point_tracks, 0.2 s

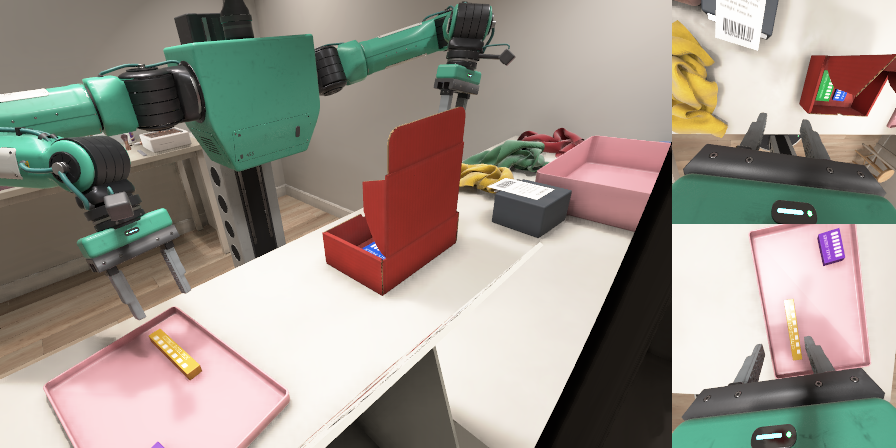R -259 109 509, 33 91 24, -63 40 -67, 59. L 259 -225 784, -11 95 31, -75 13 -65, 50. Base. Camera 1184, -9 -88 -46
0: (121.6, 222.7, 0.481)
1: (184.9, 282.7, 0.536)
2: (133.2, 311.9, 0.483)
10: (459.7, 67.8, 0.747)
11: (439.9, 123.8, 0.762)
12: (456.1, 125.6, 0.807)
base: (0.000, 0.000, 0.000)

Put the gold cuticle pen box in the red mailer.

0: (117.9, 235.9, 0.485)
1: (181.1, 294.4, 0.539)
2: (129.2, 324.5, 0.486)
10: (459.7, 67.8, 0.747)
11: (439.9, 123.9, 0.761)
12: (456.1, 125.6, 0.807)
